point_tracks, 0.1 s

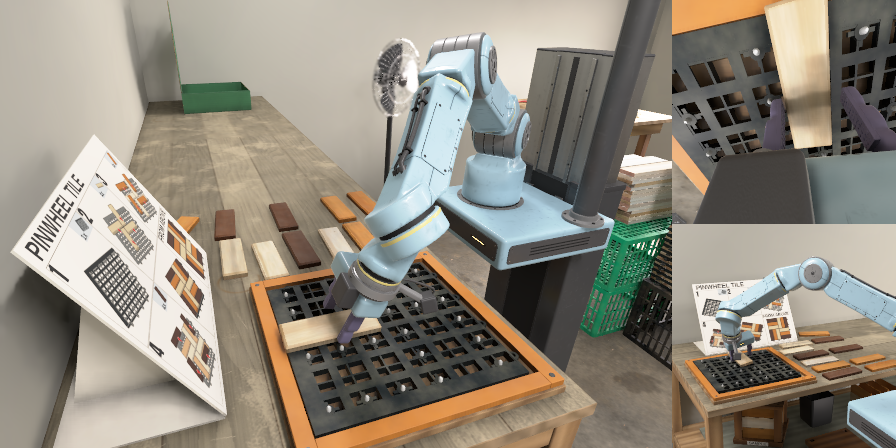R 12 153 598, -38 81 45, -32 -57 76, 56. Base. Camera 1304, 0 -90 -44
0: (379.6, 266.3, 0.544)
1: (352.8, 352.3, 0.570)
2: (334.9, 311.2, 0.627)
base: (0.000, 0.000, 0.000)

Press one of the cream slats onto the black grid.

0: (379.4, 266.6, 0.546)
1: (352.7, 352.5, 0.571)
2: (334.9, 311.5, 0.628)
